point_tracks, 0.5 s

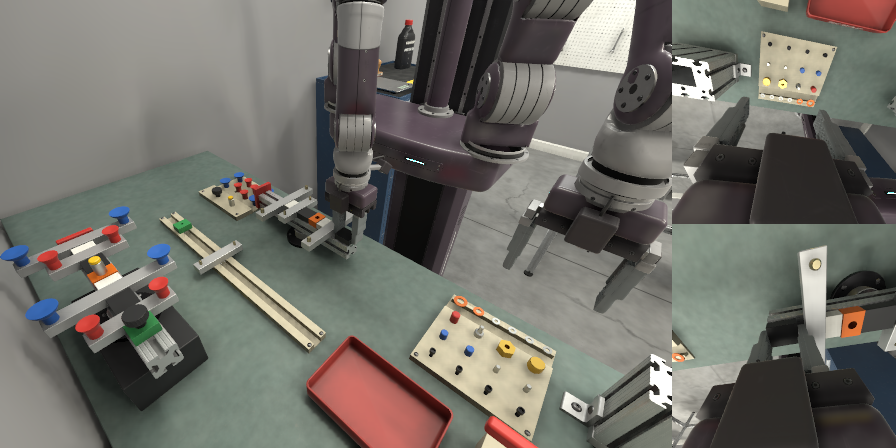R 27 17 663, -2 79 61, -76 -41 50, 39. L 279 67 388, -2 80 61, -75 -42 52, 94. Base. Camera 501, 3 -79 -61
0: (350.2, 183.1, 0.589)
1: (358.0, 236.9, 0.648)
2: (337.0, 225.4, 0.678)
10: (607.4, 195.7, 0.315)
11: (507.7, 254.7, 0.418)
12: (608.5, 300.1, 0.359)
base: (0.000, 0.000, 0.000)

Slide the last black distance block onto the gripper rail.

0: (346.5, 180.1, 0.593)
1: (357.3, 235.4, 0.649)
2: (331.3, 221.1, 0.686)
10: (607.1, 195.1, 0.316)
11: (507.5, 254.2, 0.418)
12: (608.2, 299.5, 0.359)
